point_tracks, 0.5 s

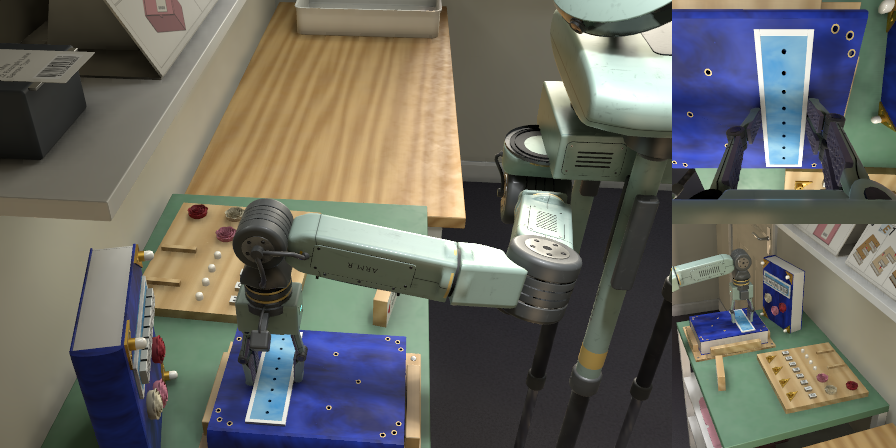R -89 212 1041, 1 81 58, -99 -5 9, 56. Base. Camera 867, -1 -81 -58
0: (269.1, 306.2, 0.971)
1: (299.6, 368.8, 1.038)
2: (248.9, 365.3, 1.044)
base: (0.000, 0.000, 0.000)

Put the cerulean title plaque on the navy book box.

0: (269.0, 306.2, 0.971)
1: (304.7, 369.2, 1.037)
2: (243.7, 364.9, 1.045)
